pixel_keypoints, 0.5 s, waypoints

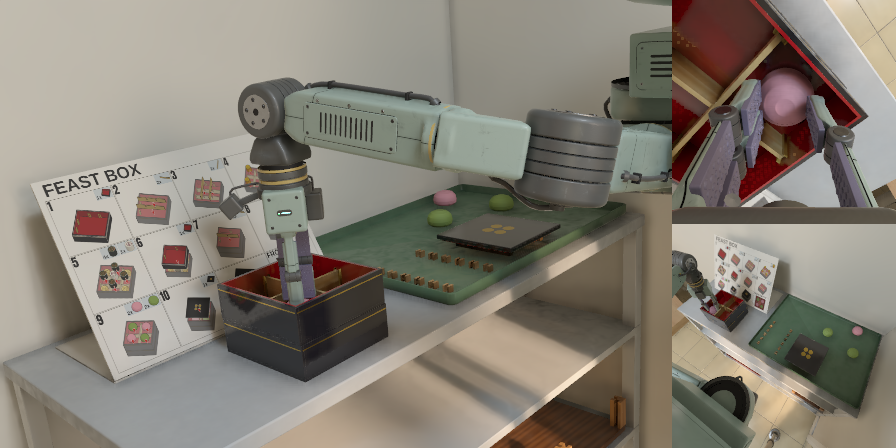R -52 90 995, 10 96 27, 0 27 -96, 36. Base. Camera 458, -10 -96 -28

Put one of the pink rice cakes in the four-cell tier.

R450465499462582502460607497
